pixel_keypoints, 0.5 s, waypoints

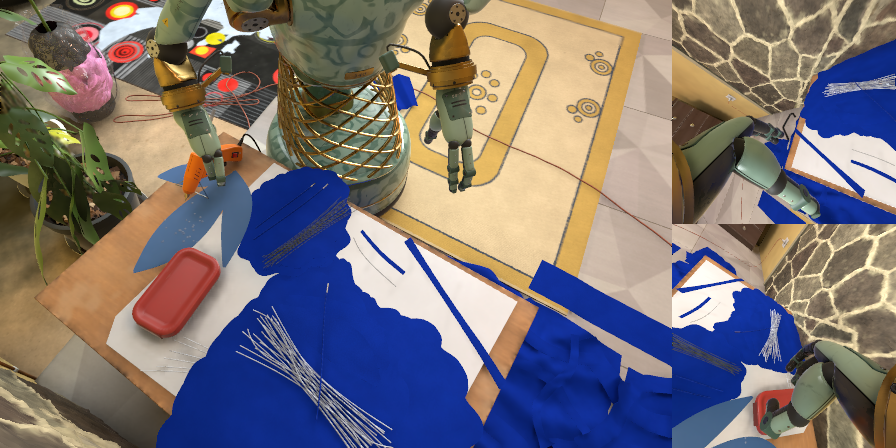R -197 -88 742, -1 54 84, 36 79 -50, 28, tips 13 11 92, 13 66 92, 5 37 63. L 162 -95 678, -1 54 84, -31 -80 51, 81, tips 13 10 103, 18 -89 104, 3 -89 105. Camera 785, 0 -54 -84

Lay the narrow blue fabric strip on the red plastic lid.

R442398540444457530453480539t500507499i500492500m500500500 L679292528638351523669420525
